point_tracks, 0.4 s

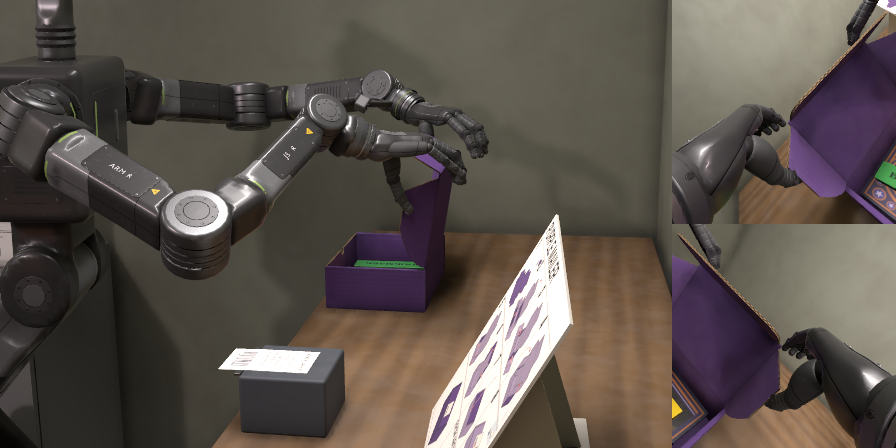R 155 -53 1715, 49 82 29, 85 -53 7, 77, tips 15 0 124, 21 92 125, 4 92 125, -12 92 122, -28 94 107. L 225 -117 1986, 38 92 -11, -65 35 68, 78, tips 13 0 124, 21 -93 126, 4 -93 125, -12 -92 122, -27 -93 108. Base. Camera 1398, -2 -97 -22
0: (395.8, 126.9, 1.681)
1: (405.6, 206.1, 1.712)
2: (456.2, 174.3, 1.719)
3: (0.015, 0.000, 0.124)
4: (0.021, 0.092, 0.125)
5: (0.004, 0.092, 0.125)
6: (-0.012, 0.092, 0.122)
7: (-0.028, 0.094, 0.107)
10: (430.7, 102.1, 1.999)
11: (437.3, 170.4, 2.019)
12: (475.2, 149.8, 1.953)
13: (0.013, 0.000, 0.124)
14: (0.021, -0.093, 0.126)
15: (0.004, -0.093, 0.125)
16: (-0.012, -0.092, 0.122)
17: (-0.027, -0.093, 0.108)
base: (0.000, 0.000, 0.000)

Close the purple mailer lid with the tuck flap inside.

0: (394.9, 123.5, 1.709)
1: (399.1, 201.8, 1.739)
2: (446.2, 174.7, 1.759)
3: (0.021, 0.004, 0.125)
6: (-0.012, 0.093, 0.122)
7: (-0.027, 0.094, 0.108)
10: (425.0, 103.0, 1.973)
11: (427.3, 171.8, 1.997)
12: (461.1, 157.0, 1.925)
13: (0.021, -0.004, 0.125)
16: (-0.012, -0.093, 0.122)
17: (-0.028, -0.094, 0.107)
